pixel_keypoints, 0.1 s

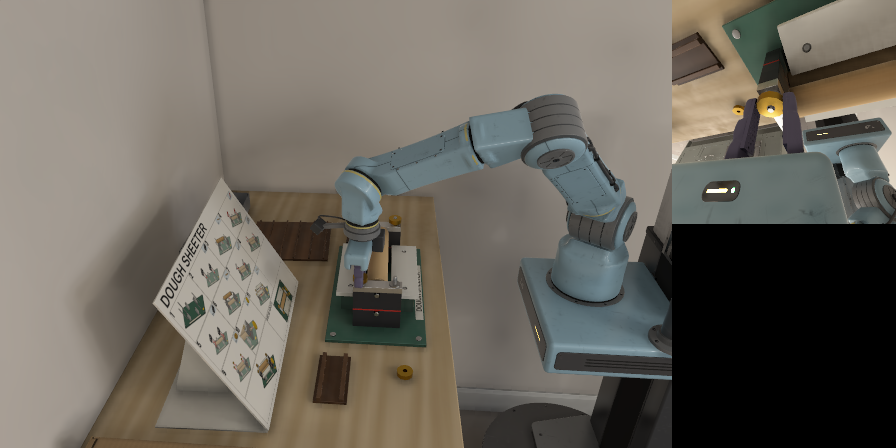R 50 94 1151, 1 87 50, 19 -49 85, 27. Base. Camera 783, -1 -87 -50

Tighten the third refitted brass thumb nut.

R526491499522578503528562496
